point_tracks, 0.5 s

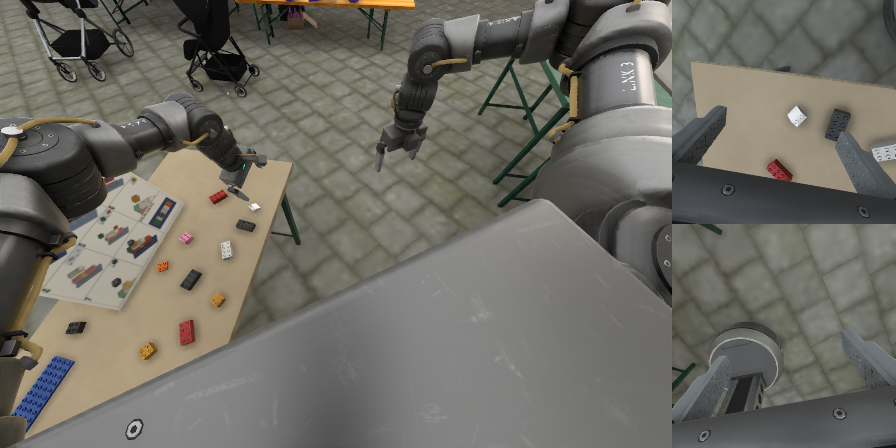R 179 -190 678, 0 49 87, 91 -37 21, 110. L -270 -138 728, 7 26 96, -29 93 -23, 110. Base. Head -25 61. Camera 766, 0 -49 -87
0: (405.2, 125.3, 0.574)
1: (375.6, 166.7, 0.665)
2: (412.5, 153.4, 0.692)
10: (232.6, 160.9, 0.612)
11: (243.6, 198.6, 0.713)
12: (258.8, 162.9, 0.743)
base: (0.000, 0.000, 0.000)
head: (-0.433, 1.059)

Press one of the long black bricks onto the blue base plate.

0: (405.3, 125.3, 0.574)
1: (375.6, 166.7, 0.665)
2: (412.5, 153.3, 0.692)
10: (198.0, 161.3, 0.582)
11: (207.6, 206.9, 0.657)
12: (229.6, 173.8, 0.717)
base: (0.000, 0.000, -0.001)
